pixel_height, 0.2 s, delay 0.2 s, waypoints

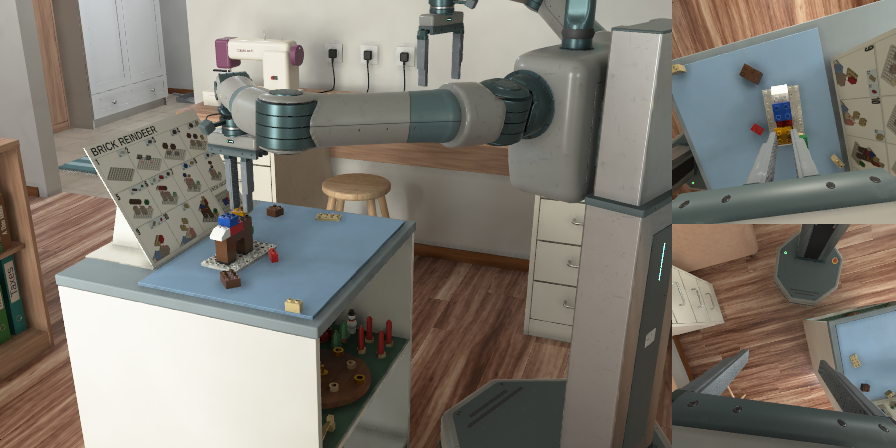R 269 355 1970, 0 100 0, -72 0 -70, 128. L -219 555 1555, 0 100 0, -87 0 50, 24. Camera 685, -1 36 93, 100 2 0

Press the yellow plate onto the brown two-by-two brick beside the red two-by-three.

R439077330500501500500 L240206124500500500476
